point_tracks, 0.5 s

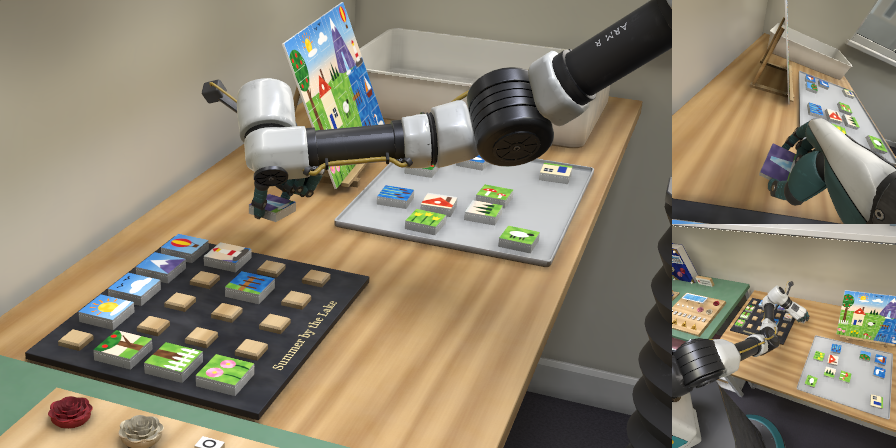R -92 -31 1539, -25 80 55, 56 -34 76, 29, tips 15 17 124, 15 77 125, 6 45 64, -10 43 56, -22 41 51. Base. Camera 686, 3 -91 -42
0: (290.9, 132.8, 1.473)
1: (261.9, 207.2, 1.520)
2: (282.2, 196.5, 1.557)
3: (0.015, 0.017, 0.124)
4: (0.015, 0.077, 0.125)
5: (0.006, 0.045, 0.064)
6: (-0.010, 0.043, 0.056)
7: (-0.022, 0.041, 0.051)
base: (0.000, 0.000, 0.000)

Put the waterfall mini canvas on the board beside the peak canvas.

0: (290.7, 132.8, 1.473)
1: (264.9, 205.6, 1.526)
2: (279.1, 198.1, 1.552)
3: (0.015, 0.023, 0.123)
4: (0.015, 0.070, 0.125)
6: (-0.010, 0.042, 0.057)
7: (-0.021, 0.042, 0.052)
base: (-0.001, -0.001, 0.204)
